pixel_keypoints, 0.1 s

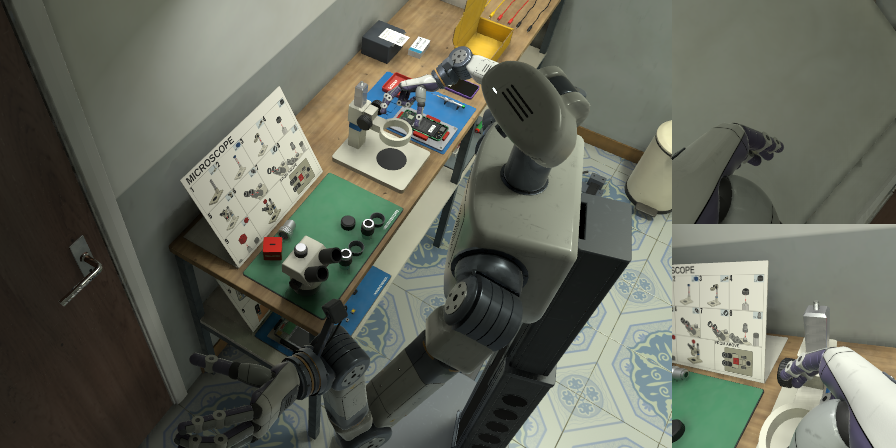R 183 -305 1801, -36 91 19, -87 -40 27, 89, tips 15 -5 125, 24 99 125, 6 99 125, -10 40 65, -22 39 59. L -176 210 789, -98 -13 -17, -7 -53 84, 96, tips 15 12 123, 21 -106 124, 4 -106 125, -13 -107 122, -28 -104 102. Base. Camera 2241, 4 -61 -79

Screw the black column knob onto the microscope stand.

R572302481577374491538354488t500499500i500500500m500500500r500500501l501500499 L452763500 B500500500
